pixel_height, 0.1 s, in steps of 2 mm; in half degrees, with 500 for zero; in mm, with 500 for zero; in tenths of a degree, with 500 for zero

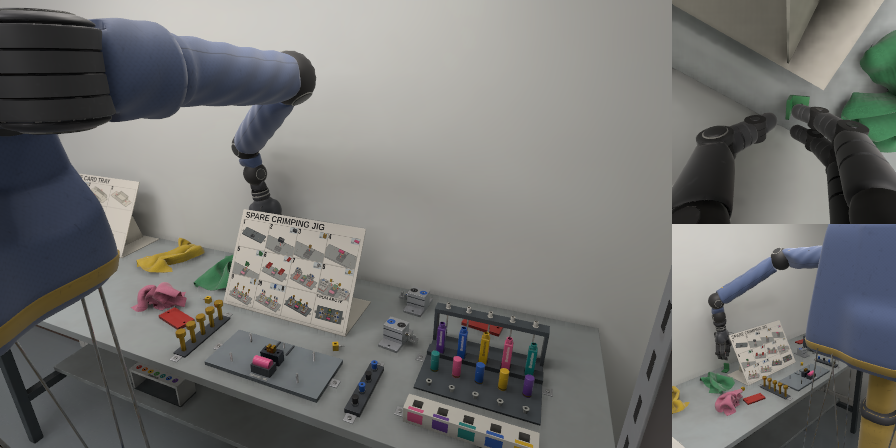R -229 641 1374, 17 99 -1, -99 17 3, 18, tips 0 -21 176, 15 19 178, -15 20 178. Base. Camera 1543, -1 38 92, 100 3 0

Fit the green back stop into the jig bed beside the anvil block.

R274248444501500500501t500500500i500500500m500500500 B500500500
